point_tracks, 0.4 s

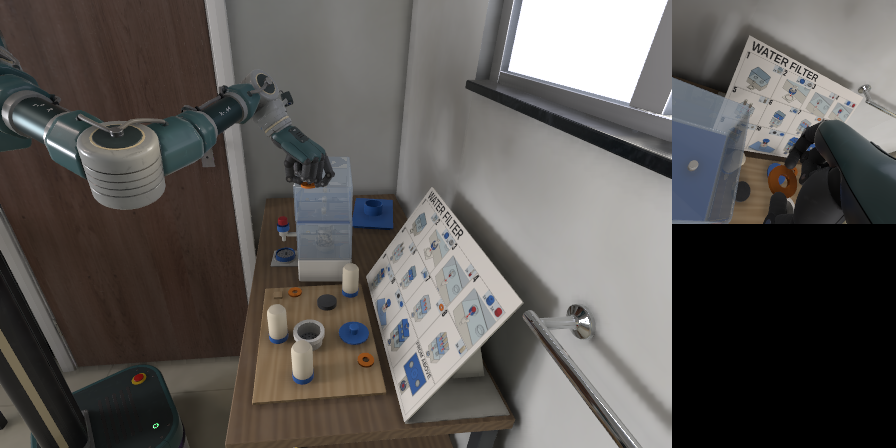R -59 -80 832, -1 87 49, 94 17 -30, 17, tips 18 24 107, 17 67 108, 6 44 64, -10 41 58, -22 41 53. Base. Camera 628, 0 -87 -49
0: (306.4, 132.9, 0.774)
1: (300.5, 185.5, 0.838)
2: (315.7, 187.9, 0.827)
3: (0.018, 0.024, 0.107)
4: (0.017, 0.067, 0.108)
5: (0.006, 0.044, 0.064)
6: (-0.010, 0.041, 0.058)
7: (-0.022, 0.041, 0.053)
base: (0.000, 0.000, 0.000)

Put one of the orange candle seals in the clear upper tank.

0: (319.9, 118.4, 0.872)
1: (314.6, 166.8, 0.934)
2: (327.3, 168.0, 0.927)
3: (0.017, 0.025, 0.106)
4: (0.018, 0.063, 0.106)
5: (0.006, 0.045, 0.065)
6: (-0.010, 0.042, 0.057)
7: (-0.021, 0.041, 0.053)
